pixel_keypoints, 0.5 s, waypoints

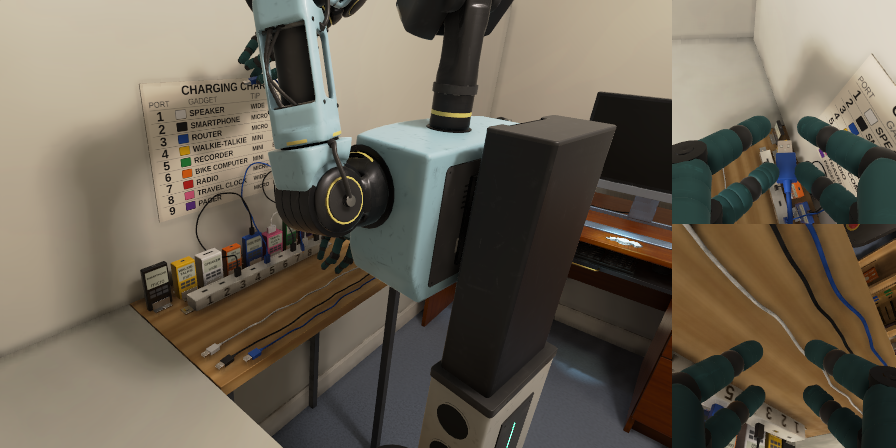R -14 91 1001, -44 85 29, 24 42 -88, 27, tips 19 -22 131, 19 22 131, -19 22 131, -19 -22 131. L -150 -287 761, -76 64 1, -47 -56 68, 17, tips 18 17 131, 19 -17 131, -19 -11 130, -19 16 131. Base. Camera 579, 5 -91 -42

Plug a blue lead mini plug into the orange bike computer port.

R515491500491546503495563497i500500500m500500500r500500500 L468204500414261502422272497t500500500i500500499m500515493r500485494 B500500500
